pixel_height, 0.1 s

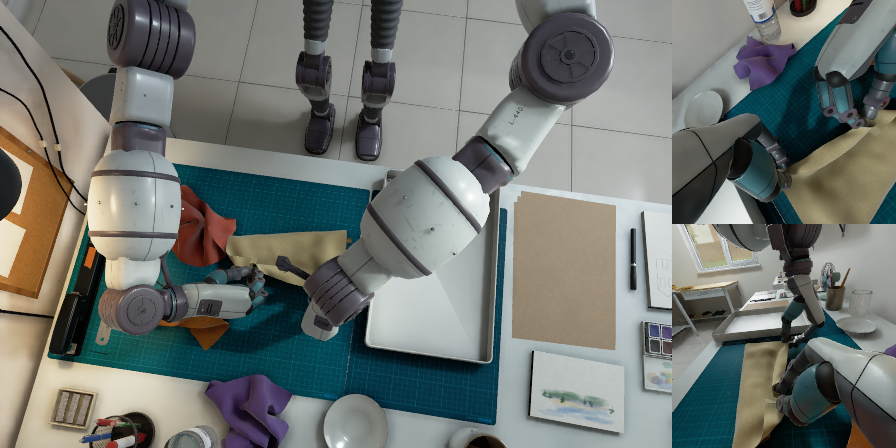R -171 997 196, 21 81 56, 91 5 -41, 0, tips 22 51 151, 30 70 154, 6 69 153. L -8 996 158, 14 83 55, 26 -56 79, 0, tips 21 -50 152, 30 -68 154, 6 -66 153. Base. Camera 1038, 1 96 29, 100 -1 0

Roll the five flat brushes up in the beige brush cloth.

R247274037501499502500t500506498i499494498m500499499 L328293036501500499501t501493498i499506498m500500500 B500500500
